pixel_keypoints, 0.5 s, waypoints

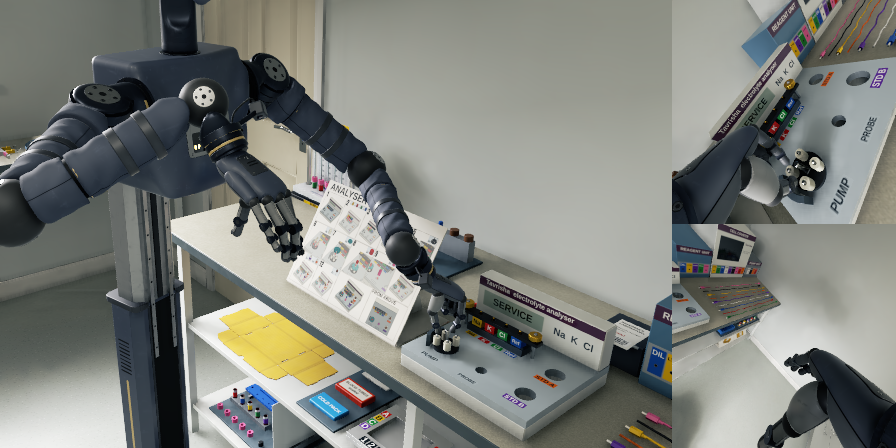R -106 23 1063, -3 92 39, 82 24 -52, 96, tips 15 -12 123, 21 106 124, 4 106 125, -13 107 122, -28 104 102. L 244 230 1554, -1 92 39, -98 7 -18, 9, tips 16 -30 124, 16 -62 126, 7 -45 62, -10 -43 56, -22 -41 51. Base. Camera 894, 3 -92 -39

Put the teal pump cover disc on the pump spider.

R429408500t500500500 L613562493602636492617633493t500501500i499497500m500502509r500503508l501501506 B500500500
